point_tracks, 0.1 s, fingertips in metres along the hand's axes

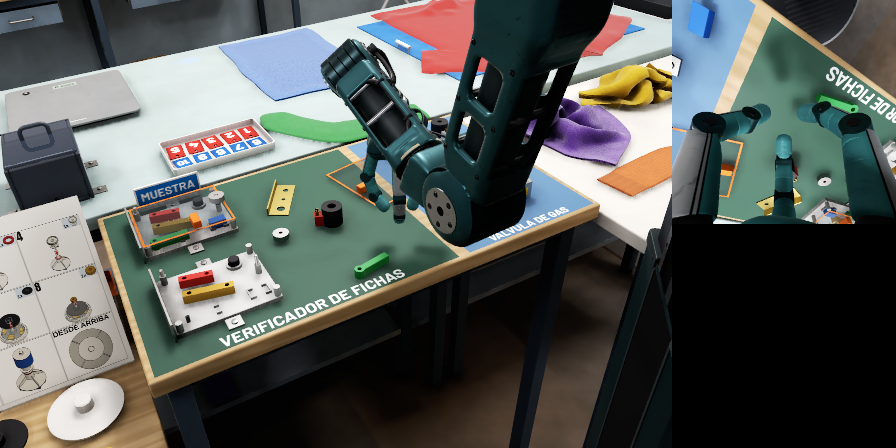R 99 -28 942, 7 86 51, -89 28 -36, 33, tips 0 -25 152, 21 12 153, -21 12 152. Base. Camera 1479, -6 -81 -58
0: (396.1, 134.4, 0.882)
1: (411.6, 200.7, 0.952)
2: (383.2, 209.9, 0.933)
3 thumb: (0.000, -0.025, 0.152)
4 index: (0.021, 0.012, 0.153)
5 middle: (-0.021, 0.012, 0.152)
base: (0.000, 0.000, 0.000)

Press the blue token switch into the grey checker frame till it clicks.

0: (437.8, 135.6, 0.885)
1: (451.0, 202.4, 0.953)
2: (419.7, 208.1, 0.944)
4 index: (0.022, 0.012, 0.153)
5 middle: (-0.022, 0.012, 0.152)
